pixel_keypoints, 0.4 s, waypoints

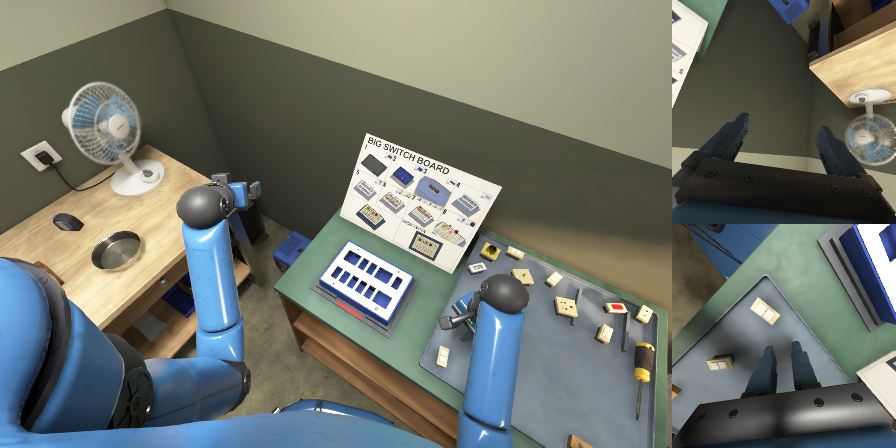R 308 261 738, -1 59 81, -46 -72 52, 24. L -243 -84 729, -7 -26 96, -100 7 -5, 94. Base. Camera 854, 0 -60 -80

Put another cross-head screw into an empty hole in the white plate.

R702676442679712447670682453 L385459499376449499423444500 B500500500
